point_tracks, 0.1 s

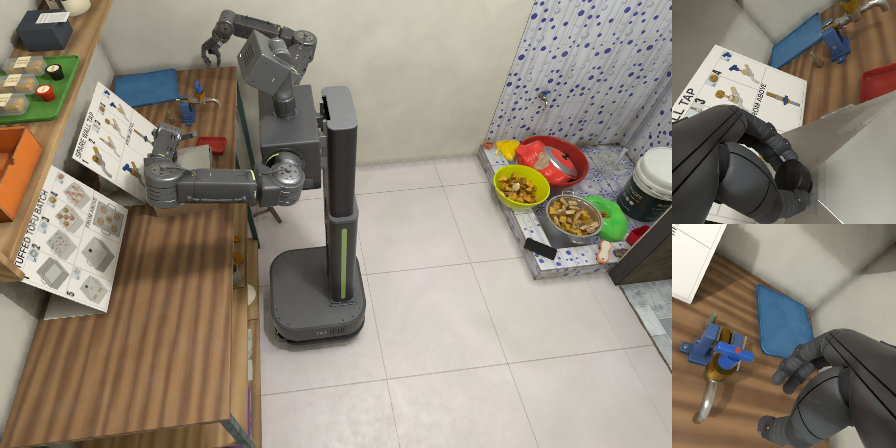R -500 -658 1769, 0 60 80, -95 -24 18, 28, tips 12 19 104, 20 60 105, 5 60 105, -8 34 55, -18 33 50. L -570 -241 1514, -4 55 83, 63 66 -40, 24, tips 13 -20 105, 20 -56 106, 5 -57 105, -9 -36 47, -18 -35 43. Base. Camera 1266, 0 -60 -80
0: (205.3, 33.5, 1.674)
1: (217.7, 62.5, 1.765)
2: (207.0, 60.5, 1.774)
3: (0.012, 0.019, 0.104)
4: (0.020, 0.060, 0.105)
5: (0.005, 0.060, 0.105)
6: (-0.008, 0.034, 0.055)
7: (-0.018, 0.033, 0.050)
10: (161.4, 128.4, 1.414)
11: (174.3, 157.5, 1.505)
12: (168.3, 150.0, 1.522)
13: (0.013, -0.020, 0.105)
14: (0.020, -0.056, 0.106)
15: (0.005, -0.057, 0.105)
16: (-0.009, -0.036, 0.047)
17: (-0.018, -0.035, 0.043)
base: (0.000, 0.000, 0.000)

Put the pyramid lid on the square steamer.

0: (205.3, 33.5, 1.673)
1: (217.7, 62.5, 1.765)
2: (207.0, 60.5, 1.773)
7: (-0.018, 0.032, 0.050)
10: (163.4, 126.4, 1.421)
11: (175.1, 154.1, 1.515)
12: (171.1, 149.2, 1.527)
13: (0.015, -0.043, 0.097)
14: (0.018, -0.044, 0.102)
15: (0.005, -0.048, 0.101)
16: (-0.009, -0.035, 0.047)
17: (-0.018, -0.034, 0.043)
